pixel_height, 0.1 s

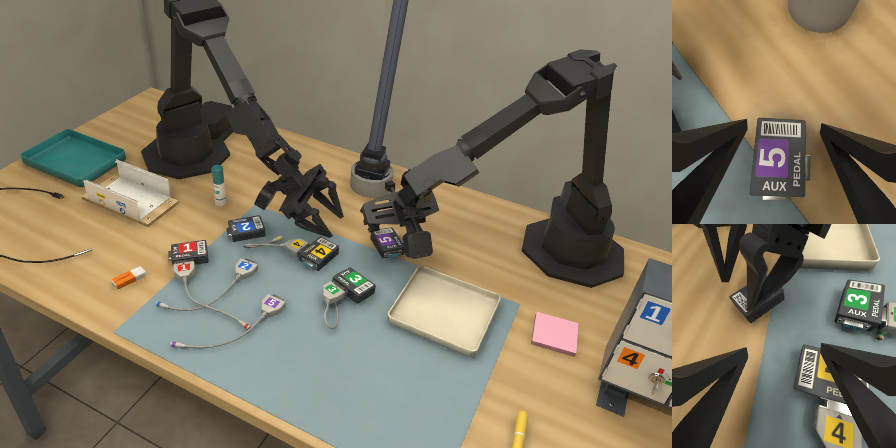R 23 771 967, 63 74 -22, -33 0 -94, 66. L 138 786 983, -16 87 47, 95 0 32, 66. Camera 828, 3 62 78, 100 -4 0

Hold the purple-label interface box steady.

R331222056500500500499 L384230026500500500500
